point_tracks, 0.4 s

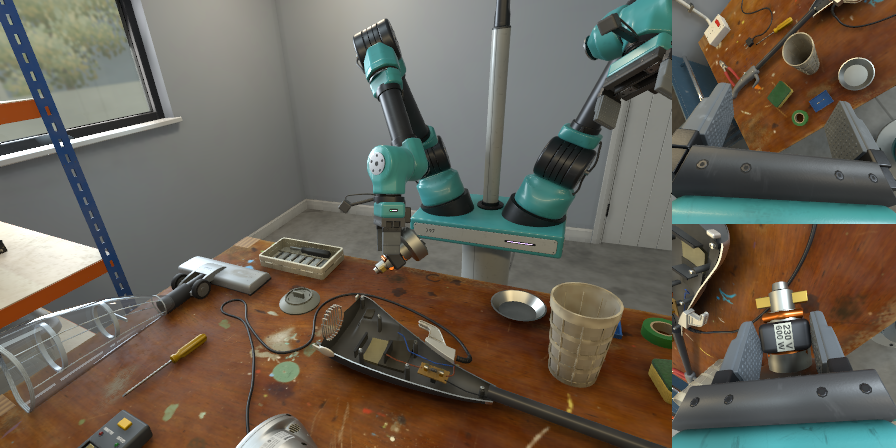R 120 54 859, -1 100 7, -8 -7 99, 50. L 486 -194 609, -40 89 -24, -21 17 96, 94. Camera 540, -11 -90 -41
0: (388.0, 193.9, 0.850)
1: (390.5, 248.5, 0.824)
2: (383.9, 244.4, 0.893)
10: (648.0, 46.9, 0.638)
11: (602.1, 119.2, 0.664)
12: (671.1, 85.5, 0.554)

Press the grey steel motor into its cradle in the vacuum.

0: (383.1, 190.0, 0.823)
1: (380.0, 246.1, 0.806)
2: (393.0, 242.3, 0.854)
10: (648.0, 47.0, 0.638)
11: (602.1, 119.2, 0.664)
12: (671.1, 85.6, 0.554)
